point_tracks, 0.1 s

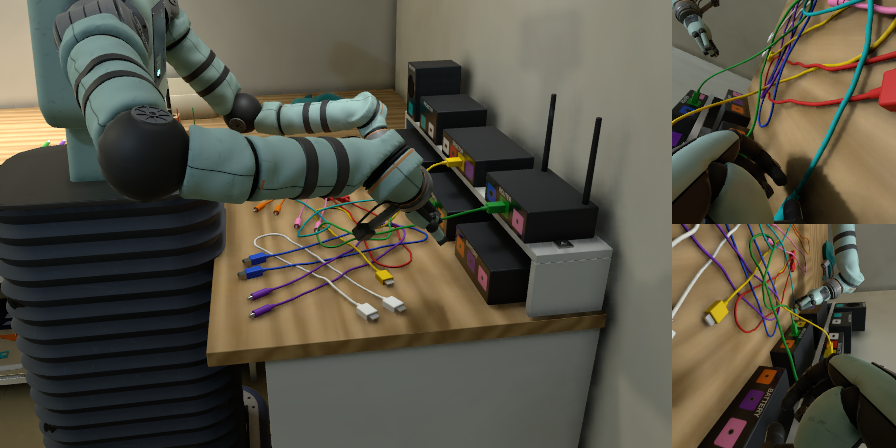R 156 18 918, 63 69 36, -6 -42 91, 7, tips 15 25 91, 15 54 92, 5 36 62. L 128 -52 1336, 33 87 36, -16 -32 93, 8, tips 14 -25 90, 15 -54 92, 5 -36 63. Base. Camera 531, -2 -90 -43
0: (392.6, 176.7, 0.875)
1: (443.4, 239.5, 0.905)
2: (439.4, 231.3, 0.930)
3: (0.015, 0.025, 0.091)
4: (0.015, 0.054, 0.092)
5: (0.005, 0.036, 0.062)
10: (377.9, 147.3, 1.293)
11: (393.5, 197.0, 1.349)
12: (396.8, 200.7, 1.323)
13: (0.014, -0.025, 0.090)
14: (0.015, -0.054, 0.092)
15: (0.005, -0.036, 0.063)
base: (0.000, 0.000, 0.000)

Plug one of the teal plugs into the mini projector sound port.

0: (392.6, 176.6, 0.875)
1: (443.4, 239.4, 0.906)
2: (439.4, 231.3, 0.930)
3: (0.015, 0.025, 0.090)
4: (0.014, 0.054, 0.092)
5: (0.005, 0.037, 0.062)
10: (377.7, 151.3, 1.296)
11: (393.3, 200.7, 1.352)
12: (396.6, 204.5, 1.327)
14: (0.014, -0.055, 0.092)
